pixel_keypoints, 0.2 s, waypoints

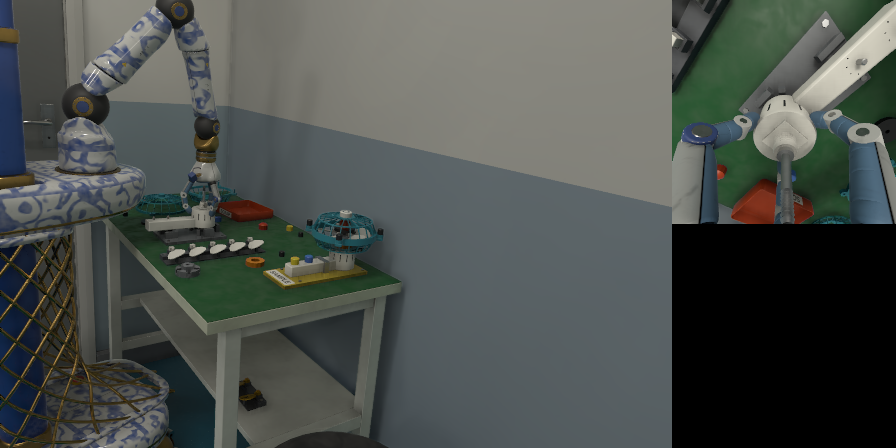R -403 -45 1604, -11 96 26, -76 -25 60, 62, tips 0 -38 146, 34 20 146, -34 20 146. Base. Camera 509, 9 -96 -27

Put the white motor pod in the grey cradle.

R370421501374482503361474498t500531488i460477478m540478479
